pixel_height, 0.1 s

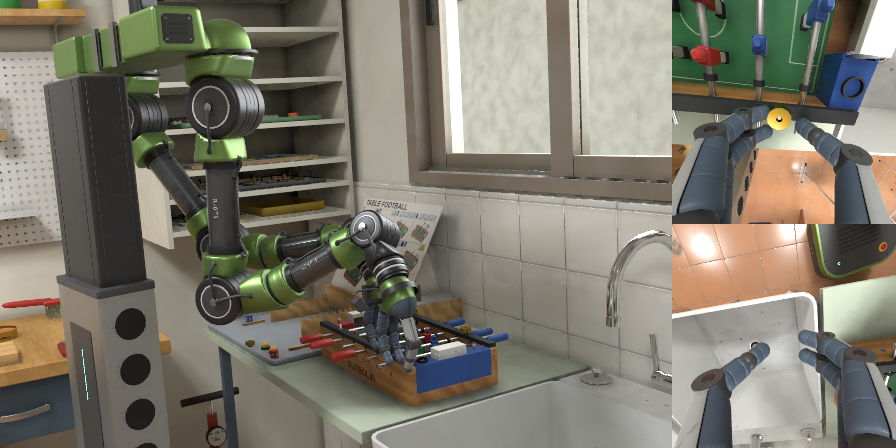R 88 431 1310, 1 100 0, -40 0 92, 31, tips 0 -24 145, 12 24 146, -12 24 146. L 71 472 1547, 1 100 -2, 47 -2 -88, 26, tips 0 21 145, 12 -24 147, -12 -20 146. Base. Camera 589, -1 13 99, 100 7 0

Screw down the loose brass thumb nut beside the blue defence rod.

R402359156500500500501t500500500i500500500m500499500 L396339117500504500498t500499500i500504499m500500500 B500500500
